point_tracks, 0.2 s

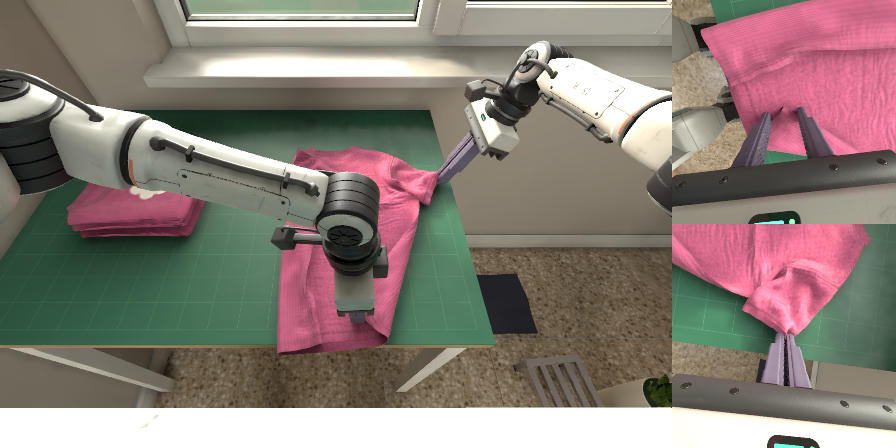R 239 -108 692, -34 54 77, -1 -82 58, 3. L 36 133 533, 9 57 82, -1 -82 58, 42. Base. Head 0 55. Camera 1293, 0 -57 -82
0: (480.9, 133.1, 0.600)
1: (444.1, 178.3, 0.685)
2: (441.9, 170.7, 0.698)
10: (353.0, 269.3, 0.435)
11: (355.1, 284.2, 0.550)
12: (356.8, 319.1, 0.515)
base: (0.000, 0.000, 0.000)
head: (-0.001, 0.962)

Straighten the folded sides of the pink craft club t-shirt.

0: (480.9, 133.1, 0.600)
1: (444.2, 178.6, 0.684)
2: (441.8, 170.3, 0.699)
10: (353.0, 269.3, 0.435)
11: (355.2, 286.5, 0.548)
12: (356.7, 316.4, 0.517)
